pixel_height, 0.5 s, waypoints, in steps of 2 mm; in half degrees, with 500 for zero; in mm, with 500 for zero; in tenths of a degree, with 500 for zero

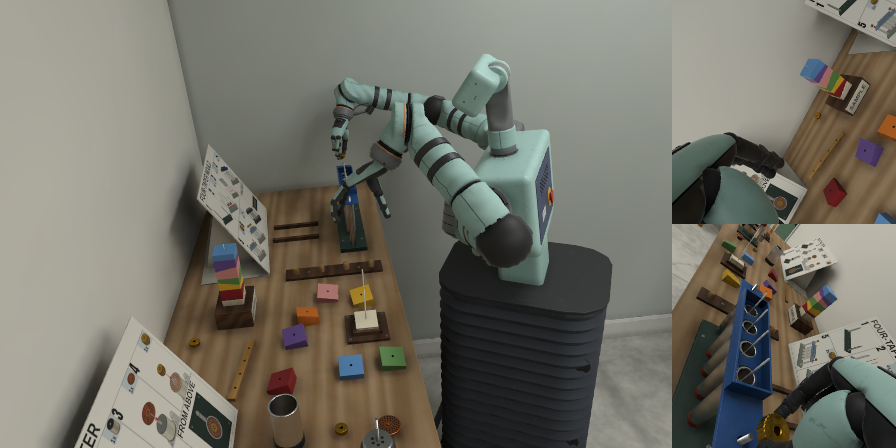R -42 668 1713, -1 100 -3, -49 -3 -87, 11, tips 12 24 104, 13 56 105, 5 38 53. L 6 525 1008, 0 98 -21, 100 -1 -6, 81, tips 13 10 103, 18 -89 104, 3 -90 105. Base. Camera 1748, -4 47 88, 100 9 0

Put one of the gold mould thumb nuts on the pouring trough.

R342156536500500499489t502514496i502488496m500500500 L361214611 B500500500
